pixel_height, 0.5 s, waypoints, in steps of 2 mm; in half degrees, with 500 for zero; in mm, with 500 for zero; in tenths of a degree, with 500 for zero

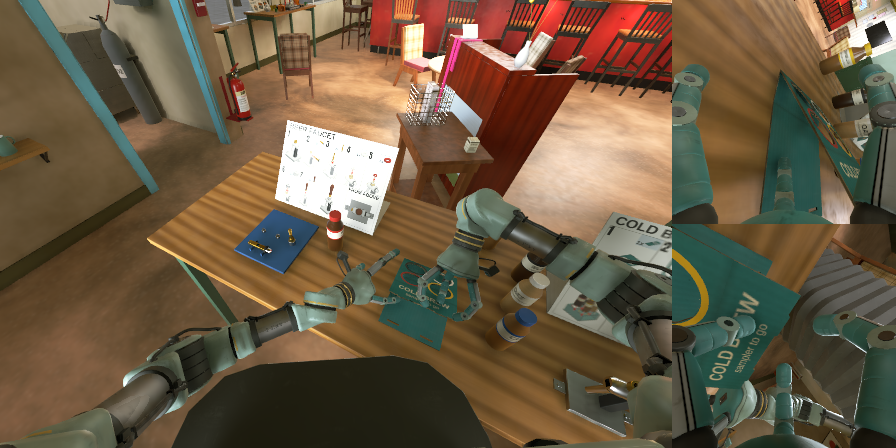R 241 562 263, -30 76 -57, -35 -65 -68, 61, tips 0 -38 140, 34 20 141, -34 19 141. L 136 632 398, 73 35 59, 29 -94 19, 142, tips 0 82 147, 71 -41 147, -70 -39 148. Base. Camera 1535, 0 73 68, 100 0 0

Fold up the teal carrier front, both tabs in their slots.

R436304460501500500501t500498501i501500501m500500500 L381274447502500504500m492476488 B500500500
